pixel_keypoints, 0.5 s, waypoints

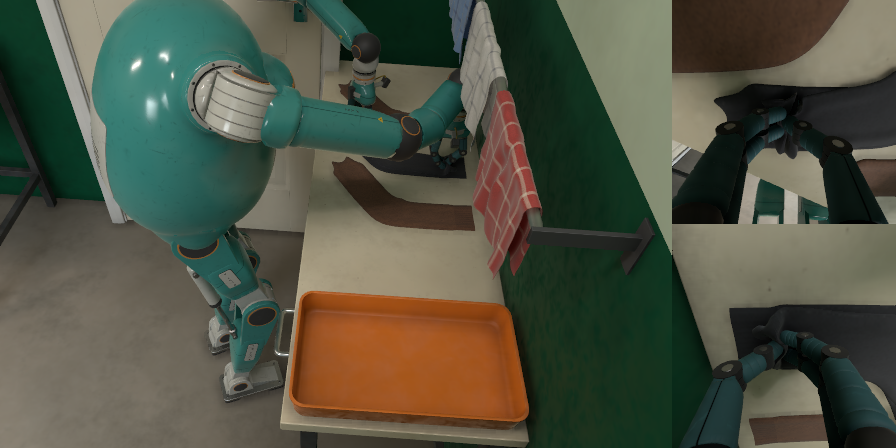R 281 -163 1495, -5 68 73, -100 -4 -2, 0, tips 0 -8 146, 12 4 146, -12 5 147. L 66 -269 1582, -3 69 72, 48 64 -60, 0, tips 0 7 146, 12 -6 146, -12 -7 147. Base. Camera 1760, 4 -69 -72

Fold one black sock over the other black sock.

R617350501623406501595405500t500475500i500534500m500535498 L525294503528362493516341512t500527500i500473500m500475499 B500500500
